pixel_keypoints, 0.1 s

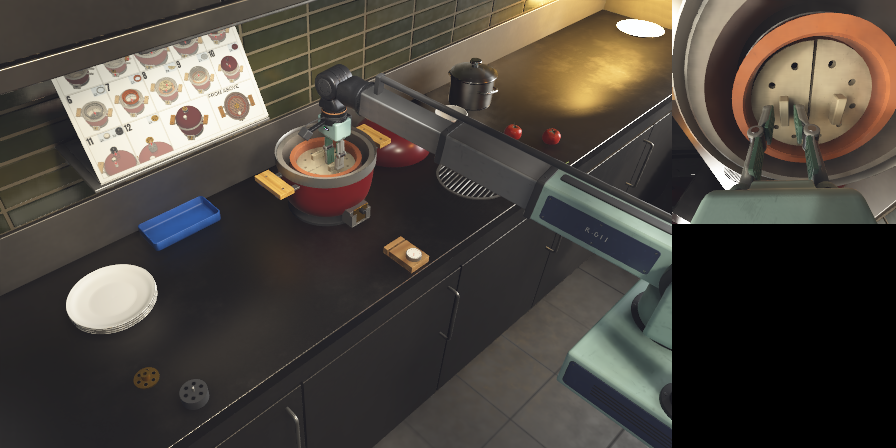R -4 -168 1526, 0 76 65, -66 -49 57, 25. Base. Camera 1028, 0 -76 -65

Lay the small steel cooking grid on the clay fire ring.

R500331489506397490495385490
